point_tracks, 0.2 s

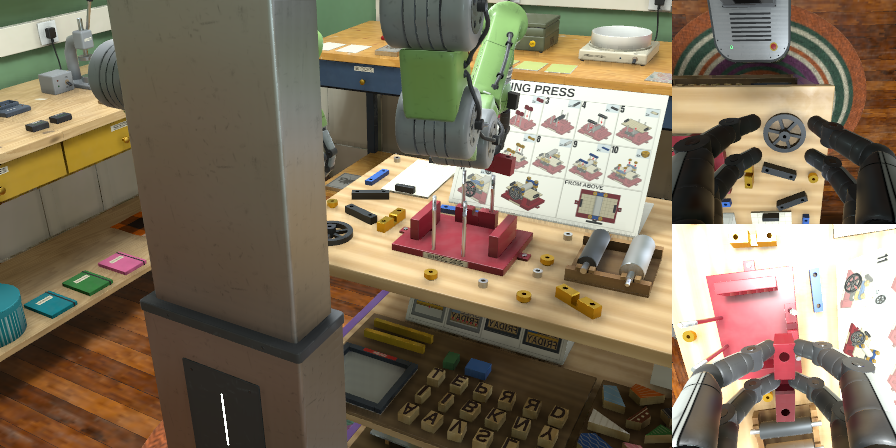R 299 -147 1489, -4 87 50, 59 -38 71, 13, tips 19 -14 145, 18 15 145, -18 12 146, -18 -12 145. L -61 -103 1463, 4 90 43, -83 -21 51, 44, tips 18 30 146, 18 -30 146, -18 -30 146, -18 29 146. Base. Camera 715, -4 -90 -43
0: (491.7, 93.6, 1.430)
1: (479.3, 152.8, 1.477)
2: (486.6, 147.8, 1.501)
3: (0.019, -0.014, 0.145)
4: (0.018, 0.015, 0.145)
5: (-0.018, 0.012, 0.146)
6: (-0.018, -0.012, 0.145)
10: (300.8, 112.7, 1.411)
11: (291.6, 168.4, 1.479)
12: (317.6, 173.9, 1.446)
13: (0.018, 0.030, 0.146)
14: (0.018, -0.030, 0.146)
15: (-0.018, -0.030, 0.146)
16: (-0.018, 0.029, 0.146)
base: (0.000, 0.000, 0.000)

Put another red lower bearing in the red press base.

0: (473.3, 99.6, 1.396)
1: (462.9, 159.3, 1.447)
2: (467.3, 156.0, 1.462)
3: (0.019, 0.018, 0.126)
4: (0.018, -0.028, 0.115)
5: (-0.018, -0.031, 0.115)
6: (-0.018, 0.028, 0.116)
10: (300.8, 112.6, 1.410)
11: (291.6, 168.3, 1.479)
12: (317.6, 173.8, 1.446)
16: (-0.018, 0.030, 0.146)
